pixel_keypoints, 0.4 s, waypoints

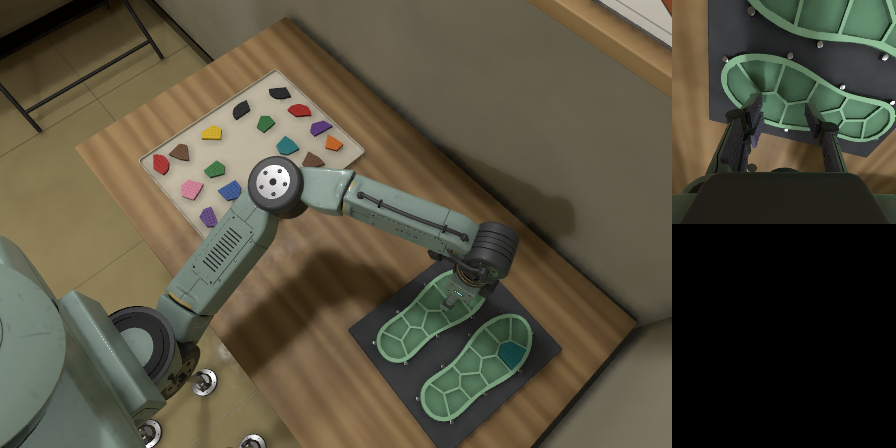R 243 140 920, 1 40 92, -59 74 -32, 54. Base. Camera 962, 0 -40 -91

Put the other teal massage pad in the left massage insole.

R571490554573507547553543549 B500500500
